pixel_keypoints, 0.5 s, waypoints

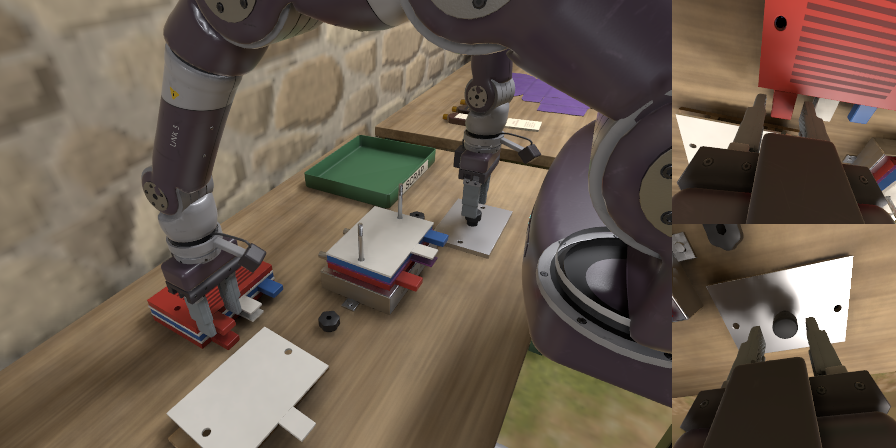R 278 -40 833, 7 83 55, 55 -49 68, 50. L -175 137 621, 7 83 55, 55 -49 67, 41. Base. Camera 1324, -6 -83 -56

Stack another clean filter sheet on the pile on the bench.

R644386500 L355438404 B500500500
